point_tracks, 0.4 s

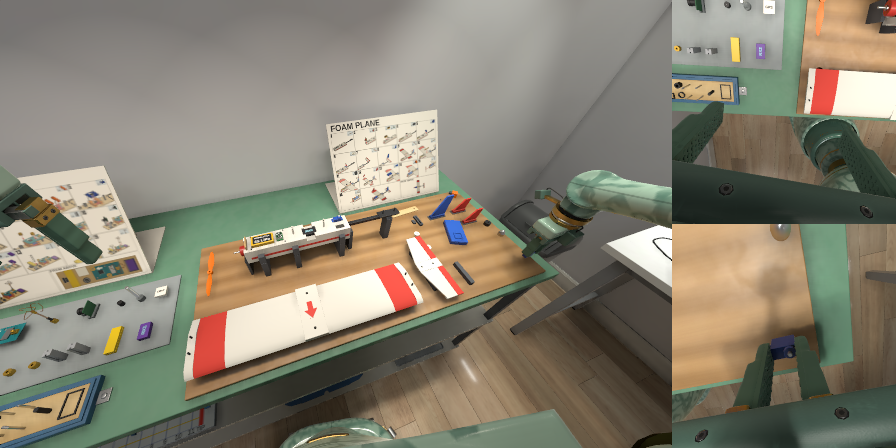R 549 73 626, 0 68 73, 95 -24 22, 22. L -379 43 283, 0 69 72, 99 -10 10, 110. Base. Head -8 46. Camera 564, 0 -69 -72
0: (563.1, 219.3, 0.538)
1: (525.6, 251.1, 0.621)
2: (536.9, 247.1, 0.630)
10: (-98.1, 177.8, 0.196)
11: (91.3, 251.3, 0.289)
12: (-23.9, 263.6, 0.277)
base: (0.000, 0.000, 0.000)
head: (-0.138, 0.805)

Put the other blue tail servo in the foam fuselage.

0: (528.8, 206.6, 0.519)
1: (497.8, 240.4, 0.604)
2: (503.6, 238.5, 0.608)
10: (-98.5, 178.0, 0.196)
11: (91.0, 251.4, 0.289)
12: (-24.1, 263.8, 0.277)
